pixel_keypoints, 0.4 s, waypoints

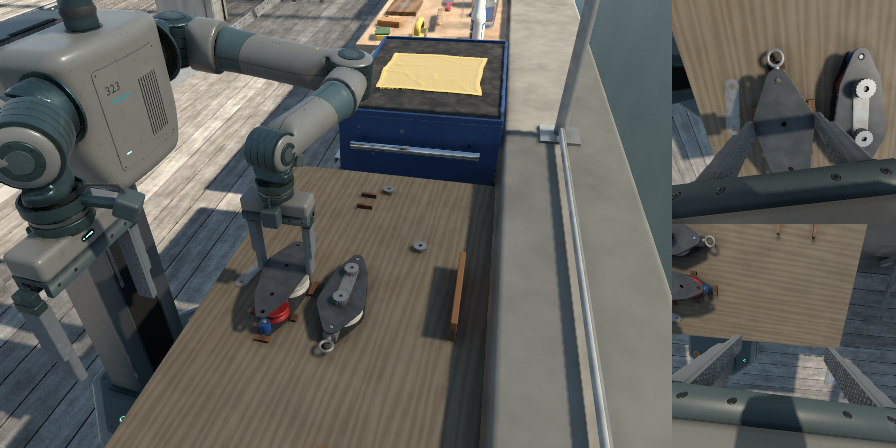R -281 128 640, 4 80 61, -32 58 -75, 128. L -101 79 1023, 4 80 60, 96 13 -24, 91. Base. Camera 739, -4 -80 -60

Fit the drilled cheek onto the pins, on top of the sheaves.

R245543500312592500236722500 L443490503473566504427555501 B500500500
